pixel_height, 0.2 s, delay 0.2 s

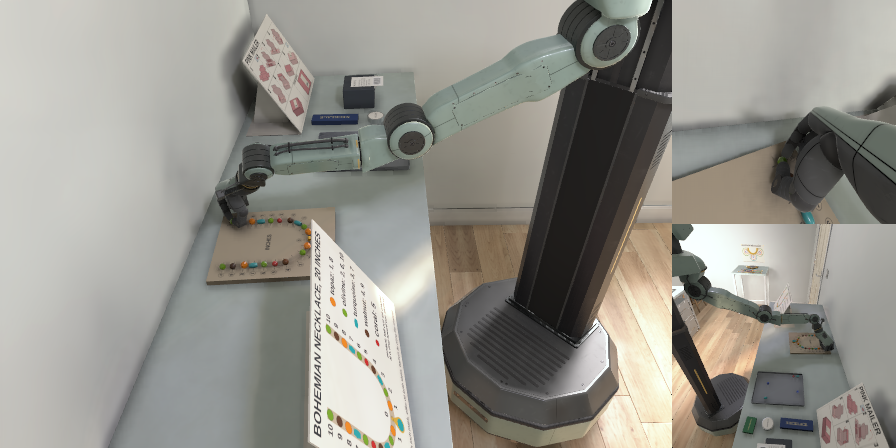R -340 841 1008, -10 99 -8, -62 0 78, 1, tips 22 40 129, 24 68 131, 8 53 80, -13 50 71. Base. Camera 859, -5 65 76, 100 8 0

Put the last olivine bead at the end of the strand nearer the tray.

R234222013500500501502t500498500i500501500m500500500r500500500 B500500500
